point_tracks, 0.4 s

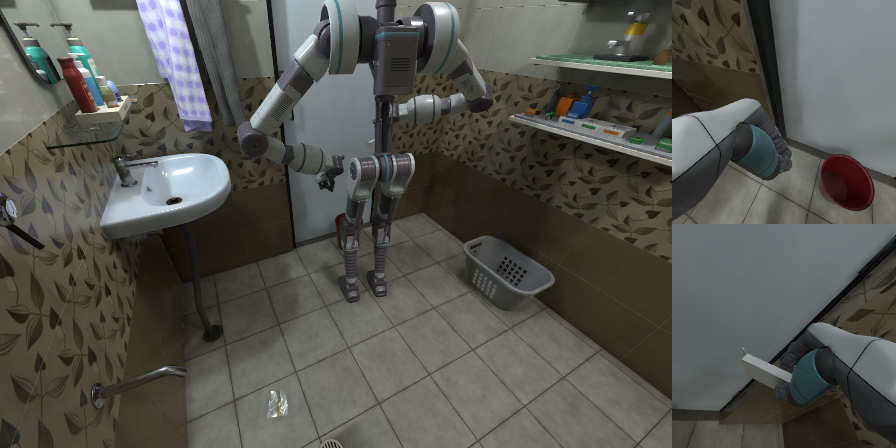R 297 -551 1771, 7 67 74, -8 -74 67, 13, tips 22 41 153, 30 76 154, 6 72 155. L -38 -211 1657, 29 55 78, 91 11 -41, 0, tips 20 -47 153, 27 -63 155, 9 -54 88. Base. Camera 1417, 1 -81 -59
0: (382.1, 120.1, 1.682)
1: (381.5, 139.0, 1.760)
2: (380.5, 136.4, 1.782)
3: (0.022, 0.041, 0.153)
4: (0.030, 0.076, 0.154)
5: (0.006, 0.072, 0.155)
10: (322.2, 174.4, 1.563)
11: (330.2, 188.2, 1.653)
12: (327.2, 188.0, 1.661)
13: (0.020, -0.047, 0.153)
14: (0.027, -0.063, 0.155)
15: (0.009, -0.054, 0.088)
base: (0.000, 0.000, 0.000)

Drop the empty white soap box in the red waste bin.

0: (382.1, 120.1, 1.682)
1: (381.3, 138.5, 1.764)
2: (380.7, 136.8, 1.778)
3: (0.021, 0.046, 0.152)
4: (0.030, 0.073, 0.153)
5: (0.006, 0.069, 0.154)
10: (322.8, 177.2, 1.558)
11: (330.1, 192.1, 1.643)
12: (327.0, 192.0, 1.651)
13: (0.020, -0.051, 0.152)
14: (0.026, -0.065, 0.155)
15: (0.009, -0.054, 0.087)
